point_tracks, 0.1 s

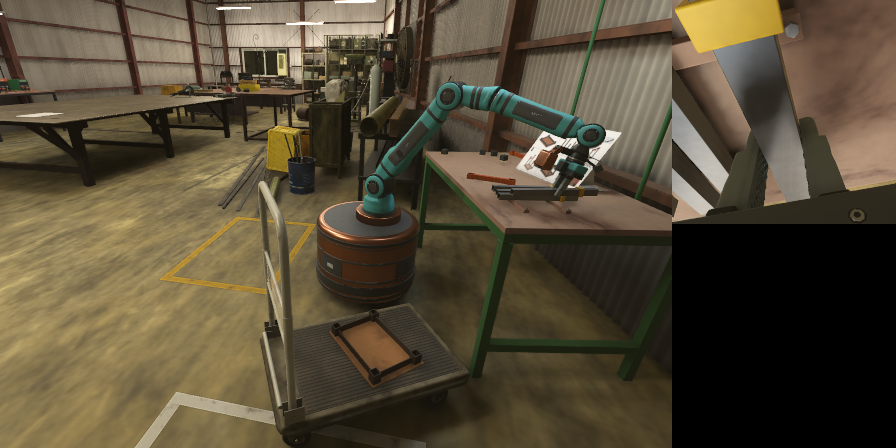R 846 -122 1330, -33 87 37, -1 39 -92, 25. Base. Camera 1214, 1 -91 -40
0: (573.1, 162.1, 1.286)
1: (551.5, 189.4, 1.351)
2: (558.1, 193.0, 1.310)
base: (0.000, 0.000, 0.000)

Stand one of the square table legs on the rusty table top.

0: (559.7, 158.5, 1.268)
1: (544.7, 189.2, 1.313)
2: (547.8, 190.3, 1.294)
